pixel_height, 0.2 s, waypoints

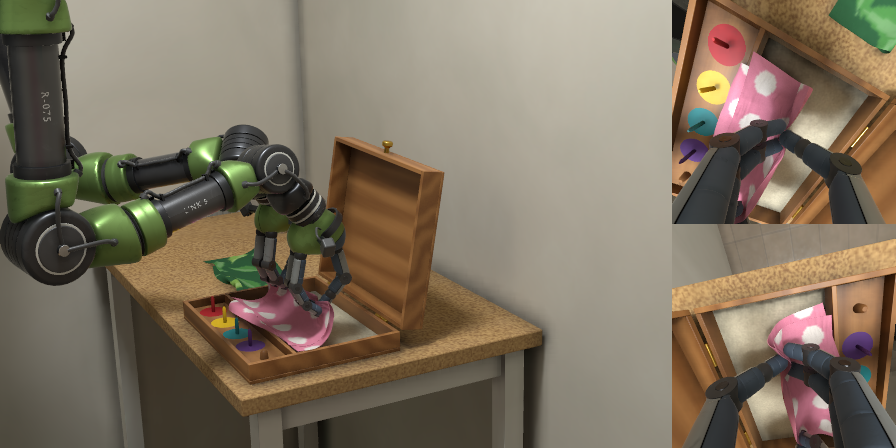R -48 598 1602, 0 100 -1, -94 0 -34, 0, tips 0 -5 141, 12 8 145, -12 8 144. L -112 599 1731, 0 100 0, 68 0 74, 0, tips 0 4 141, 12 -6 144, -12 -7 144. Base. Camera 674, -1 28 96, 100 4 0

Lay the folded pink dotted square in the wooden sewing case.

R345325032501500500500t500513494i500487494m500488495 L307298031500500499500t500488494i500511494m500512494 B500500500
